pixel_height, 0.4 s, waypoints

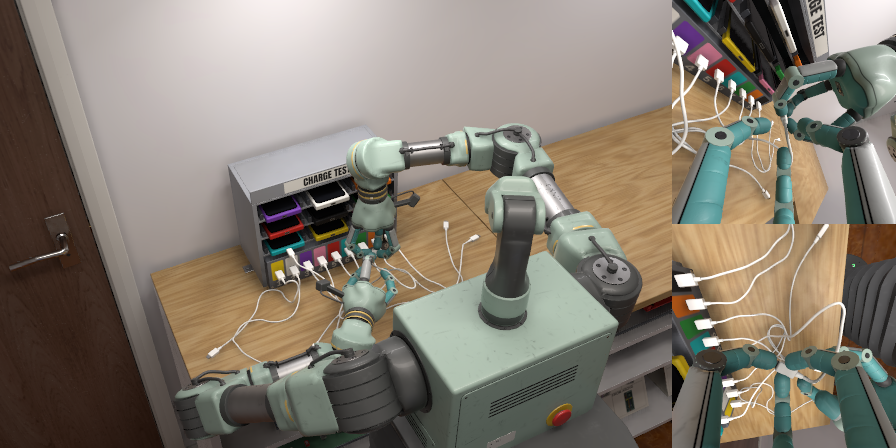R 47 1101 1161, 4 100 -8, -20 -7 -98, 13, tips 0 -17 132, 10 5 134, -15 6 133. L 38 1096 1112, 20 8 98, -4 -100 9, 36, tips 0 26 147, 22 -13 147, -22 -13 146. Base. Camera 1253, -2 66 75, 100 3 0

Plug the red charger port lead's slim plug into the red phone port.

R375253152500500500487t500503499i493498496m506498497 L371261155498500515486t500492500i493504500m506504500 B500500500
